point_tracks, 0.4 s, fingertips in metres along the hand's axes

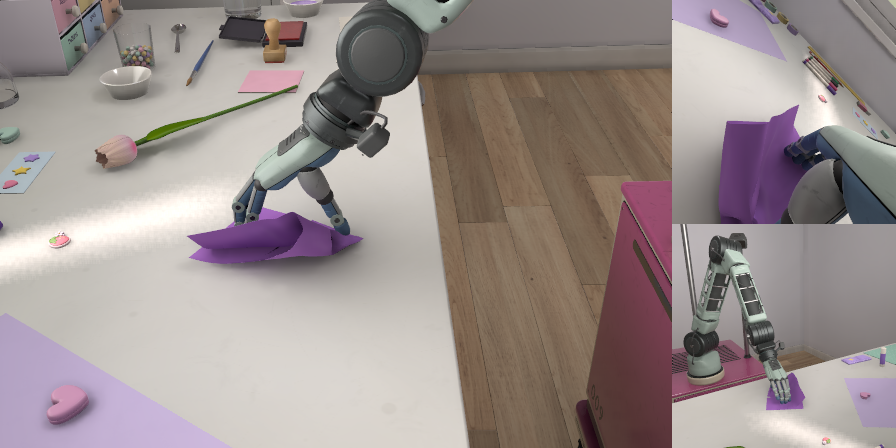R -45 8 789, 9 84 54, -100 8 5, 81, tips 12 -11 103, 18 89 104, 3 91 105, -10 90 102, -23 88 86. Camera 1182, -4 -84 -54
0: (277.8, 126.7, 0.725)
1: (340.3, 227.0, 0.787)
2: (245.1, 234.2, 0.791)
3 thumb: (0.012, -0.011, 0.103)
4 index: (0.018, 0.089, 0.104)
5 middle: (0.003, 0.091, 0.105)
6 ring: (-0.010, 0.090, 0.102)
7 little: (-0.023, 0.088, 0.086)

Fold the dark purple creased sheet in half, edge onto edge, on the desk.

0: (287.2, 132.1, 0.728)
1: (341.5, 234.7, 0.792)
2: (246.1, 236.6, 0.793)
3 thumb: (0.013, -0.011, 0.104)
5 middle: (0.004, 0.091, 0.105)
6 ring: (-0.011, 0.090, 0.102)
